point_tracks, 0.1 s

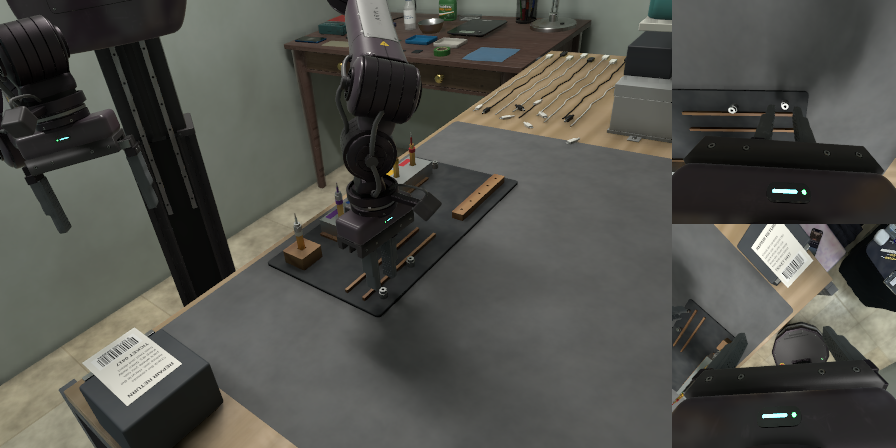R -303 -18 695, 24 88 42, -96 27 -1, 110. L 68 75 782, 13 83 54, -70 46 -54, 25. Base. Camera 539, -13 -83 -54
0: (63.7, 122.5, 0.645)
1: (152.8, 196.0, 0.695)
2: (57.7, 222.7, 0.694)
10: (373.1, 205.0, 0.718)
11: (370.5, 281.6, 0.770)
12: (390.4, 266.2, 0.795)
base: (0.000, 0.000, 0.000)

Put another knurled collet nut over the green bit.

0: (63.9, 122.3, 0.645)
1: (153.0, 195.8, 0.696)
2: (57.9, 222.5, 0.694)
10: (373.7, 207.1, 0.717)
11: (371.6, 284.0, 0.769)
12: (390.1, 267.8, 0.795)
